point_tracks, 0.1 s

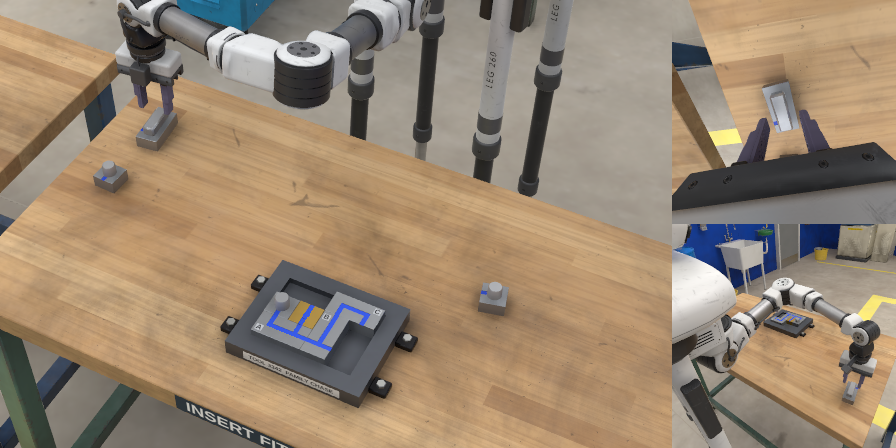R -337 -225 2092, 0 69 73, 93 27 -25, 42. Base. Camera 1452, 1 -68 -73
0: (147.1, 51.4, 2.005)
1: (139.8, 98.8, 2.100)
2: (169.5, 106.8, 2.084)
base: (0.000, 0.000, 0.000)

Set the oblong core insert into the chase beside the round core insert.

0: (146.7, 52.5, 2.007)
1: (139.4, 99.8, 2.102)
2: (169.2, 107.7, 2.086)
